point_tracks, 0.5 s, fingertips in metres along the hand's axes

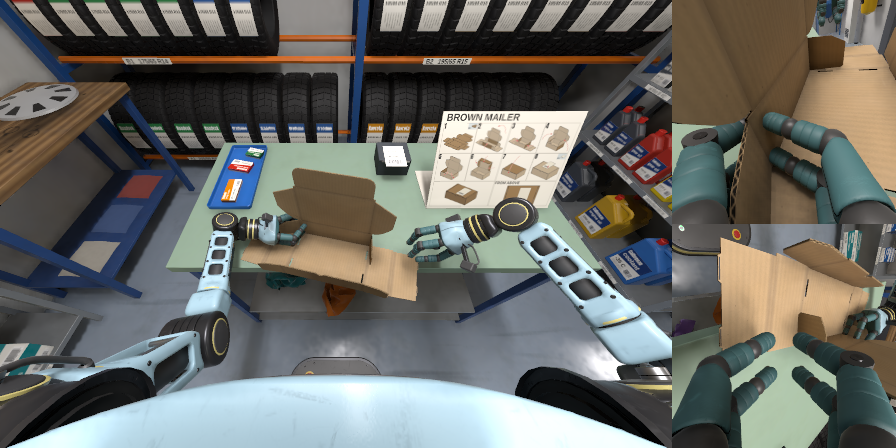R 209 68 585, -66 38 64, -74 -42 -52, 15, tips 19 -15 131, 19 16 131, -19 15 131, -19 -15 131. L -97 24 690, 96 6 29, 7 91 -42, 0, tips 19 -10 121, 19 -22 130, -19 -18 129, -19 -7 122. Base. Head 0 55. Camera 1490, 0 -57 -82
0: (462.2, 232.7, 0.508)
1: (418.6, 251.4, 0.594)
2: (411.2, 246.6, 0.576)
3 thumb: (0.019, -0.015, 0.131)
4 index: (0.019, 0.016, 0.131)
5 middle: (-0.019, 0.015, 0.131)
6 ring: (-0.019, -0.015, 0.131)
10: (262.9, 228.7, 0.656)
11: (303.7, 233.7, 0.686)
12: (303.6, 227.7, 0.695)
13 thumb: (0.019, -0.010, 0.121)
14 index: (0.019, -0.022, 0.130)
15 middle: (-0.019, -0.018, 0.129)
16 ring: (-0.019, -0.007, 0.122)
base: (0.000, 0.000, 0.000)
head: (-0.002, 0.959)

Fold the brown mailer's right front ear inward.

0: (449.3, 300.9, 0.468)
1: (404.4, 306.3, 0.559)
2: (396.1, 301.2, 0.544)
4 index: (0.019, 0.016, 0.132)
10: (263.8, 229.8, 0.660)
11: (304.4, 234.5, 0.689)
12: (304.3, 228.6, 0.697)
13 thumb: (0.018, -0.018, 0.115)
14 index: (0.019, 0.003, 0.118)
15 middle: (-0.019, 0.008, 0.116)
16 ring: (-0.019, -0.023, 0.112)
